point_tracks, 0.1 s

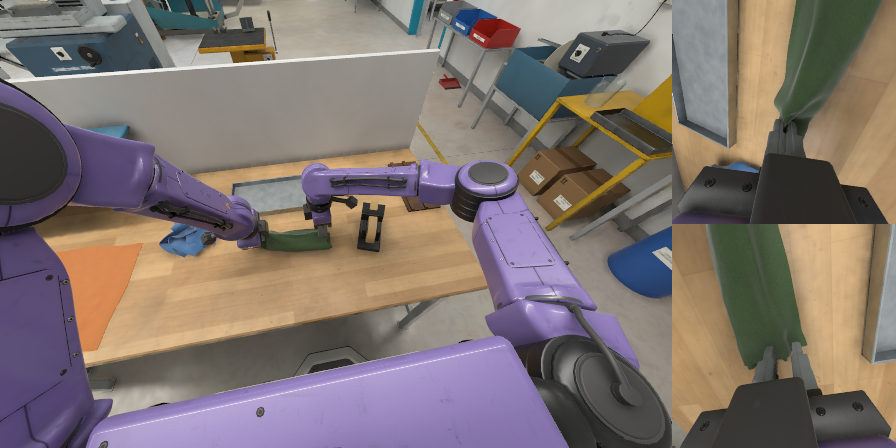R -44 16 708, 0 57 82, -18 -81 56, 22. L -229 36 666, -7 23 97, 17 96 -21, 4. Base. Head -10 55. Camera 624, 0 -57 -82
0: (318.9, 203.7, 0.609)
1: (321.9, 233.6, 0.696)
2: (320.0, 222.7, 0.719)
10: (245.1, 226.6, 0.550)
11: (258.5, 239.1, 0.664)
12: (257.7, 231.2, 0.669)
base: (0.000, 0.000, 0.000)
head: (-0.173, 0.960)

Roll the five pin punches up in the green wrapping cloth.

0: (318.8, 203.1, 0.607)
1: (321.9, 233.1, 0.694)
2: (319.9, 222.2, 0.717)
10: (245.0, 226.5, 0.549)
11: (258.3, 238.3, 0.664)
12: (257.7, 231.8, 0.668)
